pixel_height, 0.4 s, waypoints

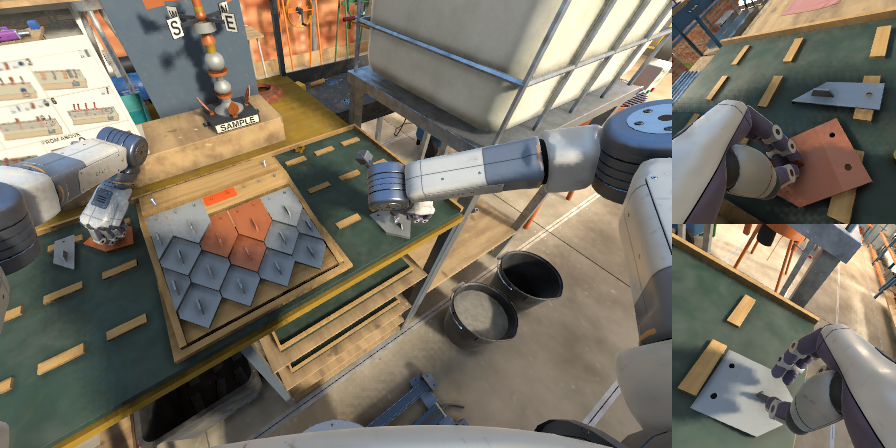R 166 500 454, -4 98 17, 87 -5 49, 20, tips 15 29 124, 23 64 126, 7 64 125, -10 40 66, -22 39 60. L -539 516 409, -21 98 0, 26 5 97, 0, tips 15 -40 124, 25 -52 126, 7 -53 125, -10 -40 62, -21 -39 57. Base. Camera 559, 0 76 65, 100 0 0

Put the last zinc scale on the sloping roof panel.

R401216059500500500499t500501500i500500500m500500500r500500499l501501499 L106213115500508502501t502482493i497509496m499506497r500500496l500499496 B500500500
